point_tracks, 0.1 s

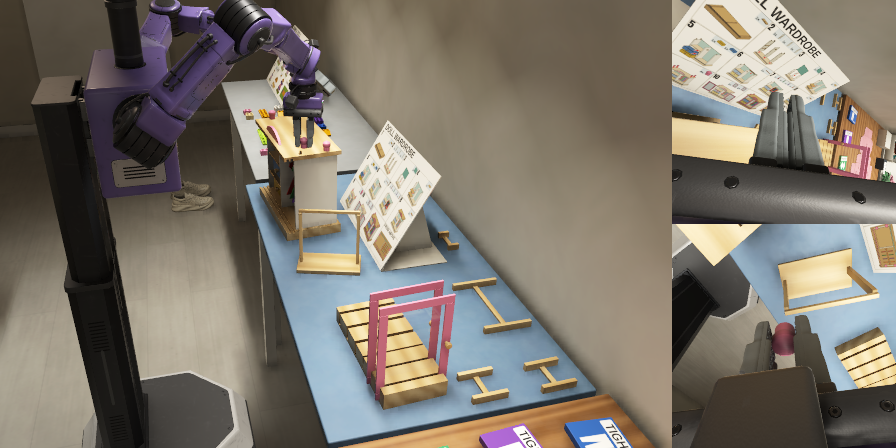R -82 -211 1668, -1 88 48, 100 5 -7, 20. L -20 -386 1878, 73 68 1, 27 -27 -92, 4. Base. Camera 962, 1 -87 -49
0: (302.3, 94.8, 1.611)
1: (295.3, 140.1, 1.670)
2: (310.9, 140.7, 1.667)
10: (297.8, 60.4, 1.877)
11: (329.3, 87.0, 1.867)
12: (327.1, 91.0, 1.890)
base: (0.000, 0.000, 0.000)

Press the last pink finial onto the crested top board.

0: (299.8, 87.7, 1.675)
1: (296.8, 131.5, 1.735)
2: (304.2, 132.0, 1.732)
10: (297.8, 60.3, 1.877)
11: (329.5, 86.8, 1.866)
12: (327.0, 91.2, 1.891)
